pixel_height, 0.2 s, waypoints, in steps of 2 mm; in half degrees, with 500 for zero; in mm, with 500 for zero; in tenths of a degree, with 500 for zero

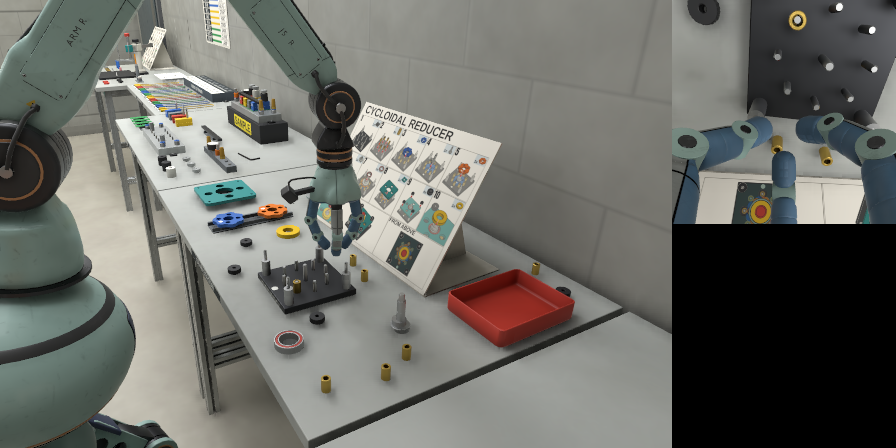R -3 412 809, 0 100 0, -7 0 100, 20, tips 0 -18 146, 16 9 146, -16 9 146. Base. Camera 1305, 0 42 91, 100 0 0

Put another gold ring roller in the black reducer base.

R356242442500515500501t500499501i501500500m500500500
